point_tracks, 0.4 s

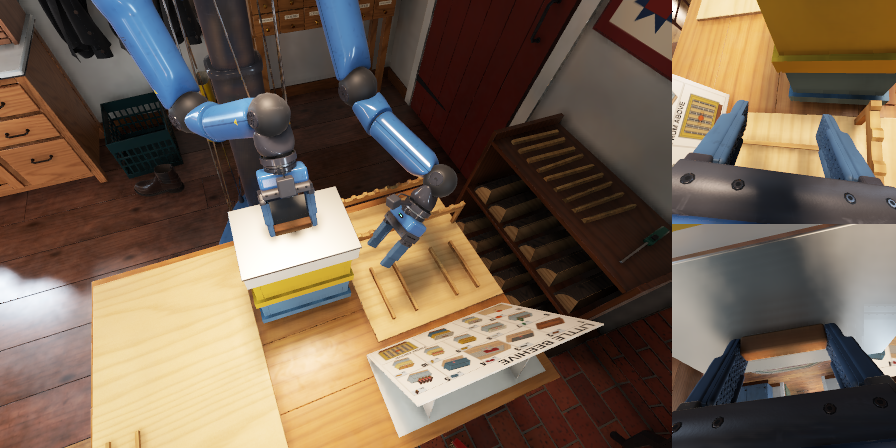R -92 -1 717, 13 88 46, 95 -25 21, 80. L 111 70 853, -57 76 31, -31 -56 77, 70. Base. Camera 921, 4 -55 -83
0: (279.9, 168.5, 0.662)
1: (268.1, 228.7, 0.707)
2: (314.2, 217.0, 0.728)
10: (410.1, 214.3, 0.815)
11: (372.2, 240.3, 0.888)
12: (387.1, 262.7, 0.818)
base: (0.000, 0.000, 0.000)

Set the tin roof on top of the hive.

0: (280.2, 174.3, 0.677)
1: (271.0, 232.3, 0.723)
2: (311.7, 221.9, 0.742)
10: (410.0, 214.1, 0.815)
11: (372.1, 240.2, 0.887)
12: (387.0, 262.5, 0.818)
